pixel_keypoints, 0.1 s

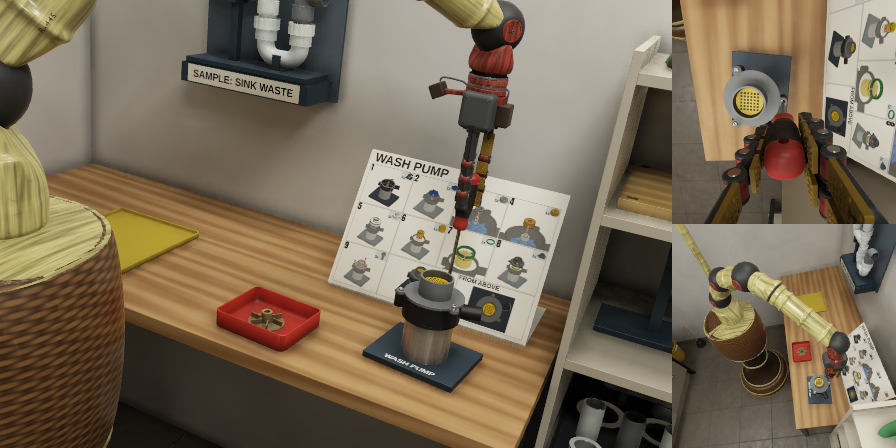R 220 -48 1235, -11 93 35, 43 -28 86, 30. Base. Camera 666, 11 -93 -36

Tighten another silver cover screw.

R640356500619460507636458491 B500500500
